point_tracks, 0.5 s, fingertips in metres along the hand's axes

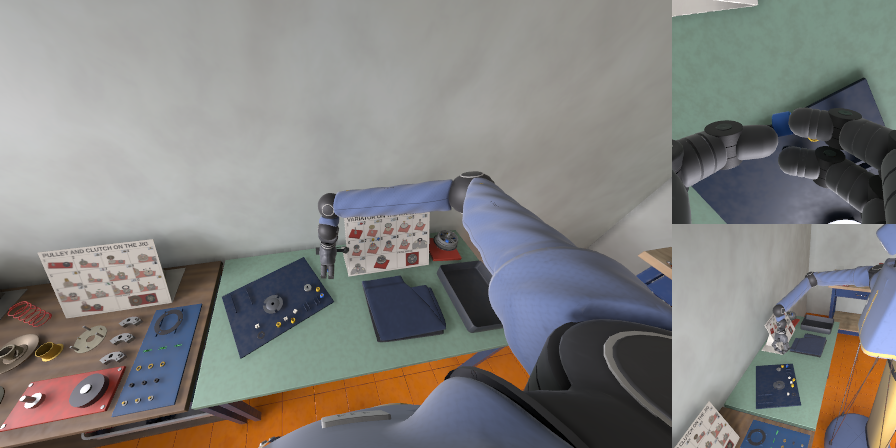R -37 208 1005, -3 71 70, 0 70 -71, 3, tips 0 -16 158, 15 13 161, -15 7 159. Base. Camera 1735, 0 -72 -69
0: (327.0, 252.9, 0.920)
1: (326.9, 267.1, 1.013)
2: (326.7, 271.6, 0.996)
3 thumb: (0.000, -0.016, 0.158)
4 index: (0.015, 0.013, 0.161)
5 middle: (-0.015, 0.007, 0.159)
base: (0.000, 0.000, 0.000)

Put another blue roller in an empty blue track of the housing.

0: (359.2, 250.7, 0.889)
1: (355.9, 265.8, 0.981)
2: (355.3, 269.6, 0.967)
3 thumb: (0.000, -0.013, 0.157)
4 index: (0.015, 0.008, 0.159)
